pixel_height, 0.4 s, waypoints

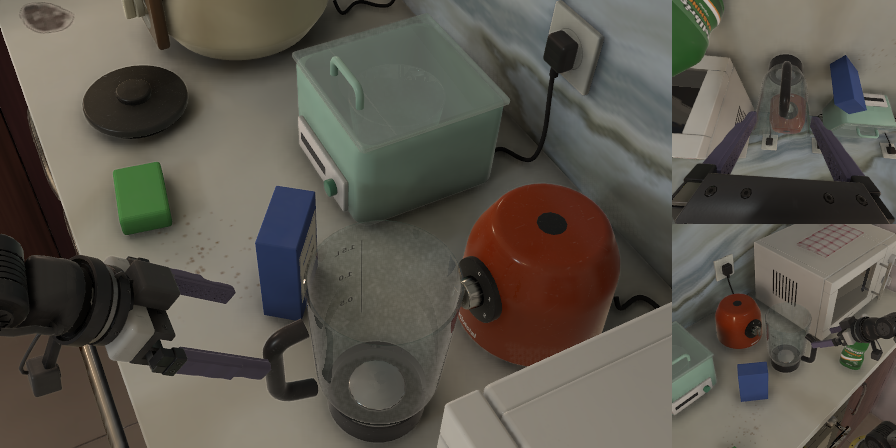R -94 625 422, 65 69 31, -42 0 91, 80. Camera 867, 0 75 66, 100 0 0

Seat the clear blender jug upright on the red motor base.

R280350177502500496500
